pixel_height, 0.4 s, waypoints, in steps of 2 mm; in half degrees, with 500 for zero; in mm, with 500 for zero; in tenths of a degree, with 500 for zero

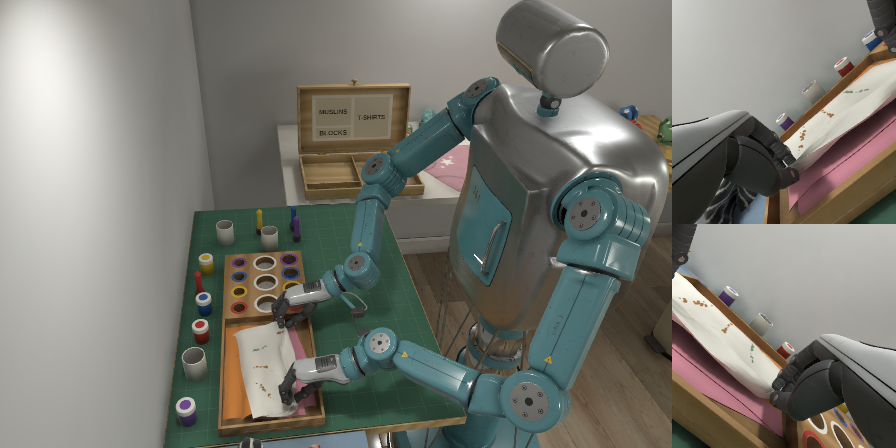R -82 892 824, -41 91 -6, -90 -42 -14, 1, tips 15 41 123, 21 56 124, 4 57 124. L -50 894 628, -41 91 -7, 90 41 14, 1, tips 15 -39 124, 21 -55 125, 4 -56 125. Base. Camera 1696, 2 59 81, 100 -4 0

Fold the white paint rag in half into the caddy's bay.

R285322402500500500533t500481502i501515501m500514501 L293395401500500500533t500517501i500484501m500484501
